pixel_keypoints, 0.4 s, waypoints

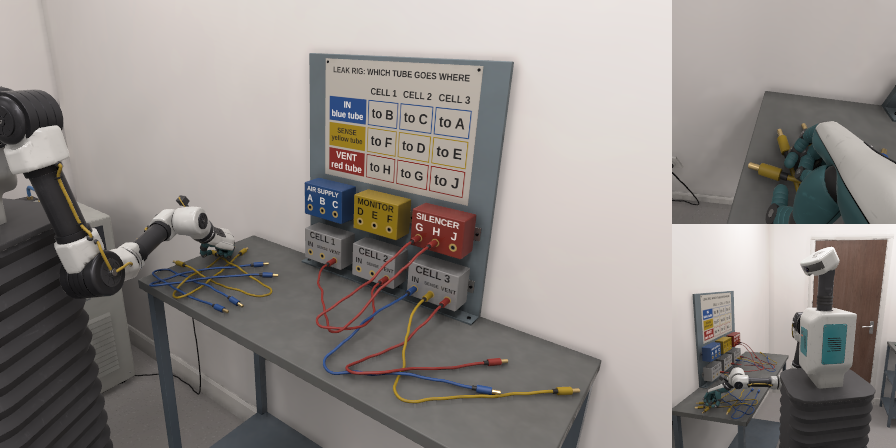R -364 91 1500, -31 67 67, 79 -21 57, 11, tips 18 29 106, 17 65 108, 6 43 75, -10 40 66, -22 39 60. Base. Camera 636, 1 -93 -36

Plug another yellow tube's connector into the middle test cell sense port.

R385512505375554504384550504t500500501i499500500m500500500r500500500l501500499 B500500500
